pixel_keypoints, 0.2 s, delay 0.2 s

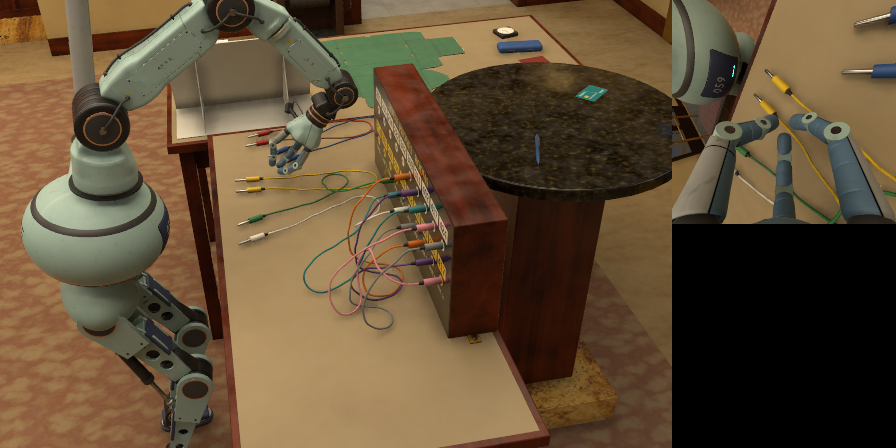R -143 -149 1981, -61 69 38, 78 44 44, 16, tips 0 -15 146, 14 8 147, -14 8 147. Base. Camera 1085, -4 -81 -58

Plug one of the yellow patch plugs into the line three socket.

R469368504436414506444422504t500501500i500500500m500500500 B500500500
